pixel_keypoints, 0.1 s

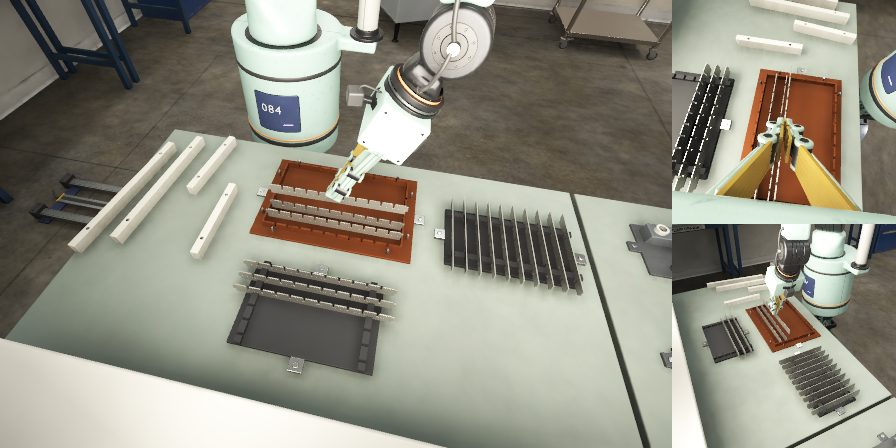R 4 -69 677, -44 50 75, 19 -76 62, 1. Camera 581, 3 -61 -79

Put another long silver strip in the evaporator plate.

R531389528501450530503442524
